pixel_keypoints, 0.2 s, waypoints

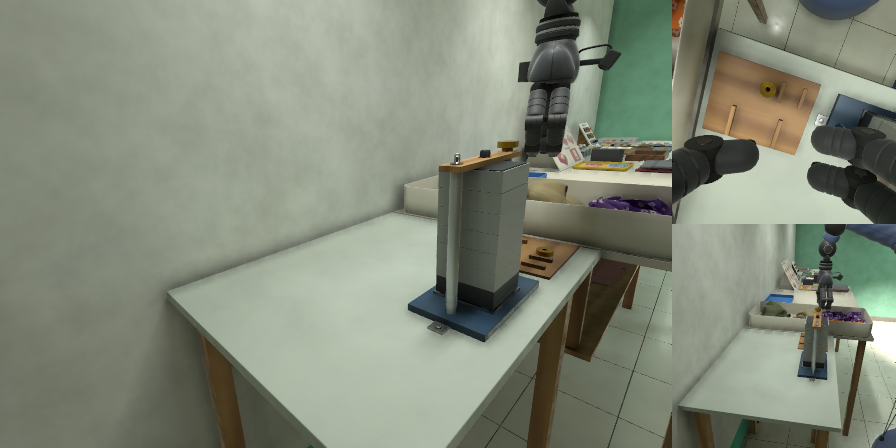R 365 -124 596, 6 96 28, -54 27 -80, 36, tips 0 -30 159, 15 29 160, -15 29 160. Camera 286, -6 -95 -29

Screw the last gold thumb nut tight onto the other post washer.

R713306521701409528709415511t500500500i500500500m500500500
